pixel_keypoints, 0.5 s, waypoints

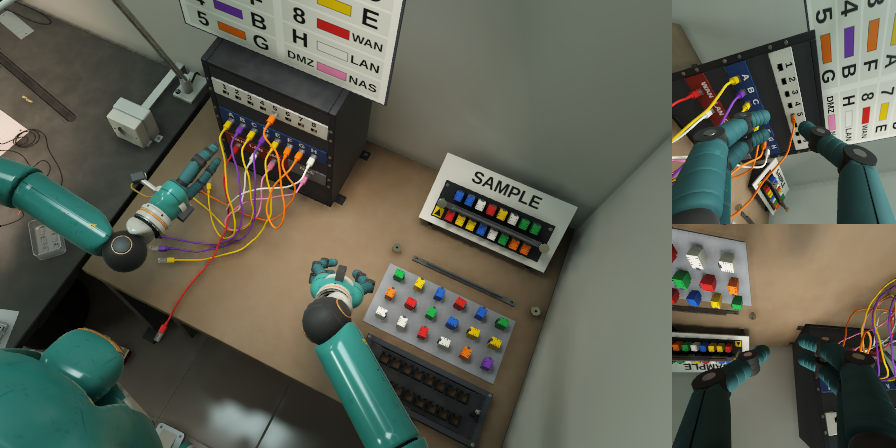R 15 91 1040, 12 -22 97, -97 -23 7, 31, tips 0 -25 146, 12 23 146, -12 23 146. L -236 -128 1040, 53 -75 40, 30 -28 -91, 31, tips 0 25 145, 12 -23 147, -12 -24 146. Base. Camera 1171, 3 -43 -90

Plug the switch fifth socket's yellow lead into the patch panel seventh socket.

R499603500519574500496567500t500500500i500500500m500500500 L287494482328415500337441487t500500500i500500499m500500500 B500500500
